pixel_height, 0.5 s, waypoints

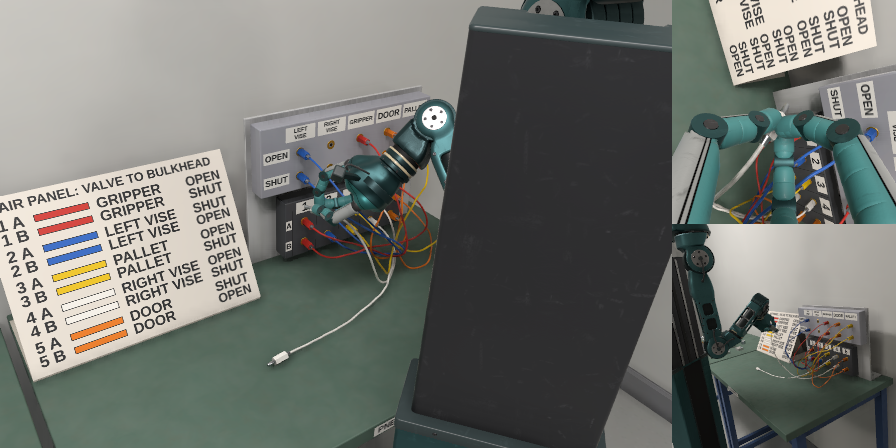R -6 495 921, -72 58 39, 16 -40 90, 0, tips 0 -11 149, 0 0 145, -11 7 150. Base. Camera 739, 2 50 86, 100 -5 0

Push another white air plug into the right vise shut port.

R350151276498559496512t500520488i484491486m525486480 B500500500
